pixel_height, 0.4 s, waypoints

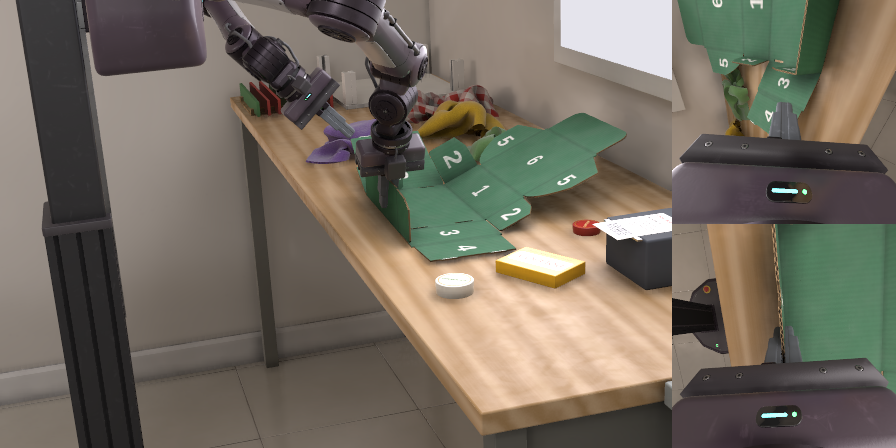R 51 545 1766, -8 92 37, 98 0 21, 3. L -12 463 1962, 68 72 12, -70 69 -17, 0. Base. Camera 585, -2 31 95, 100 7 0

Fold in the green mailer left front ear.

R386201034499499501497 L345135114478508508512 B500500500
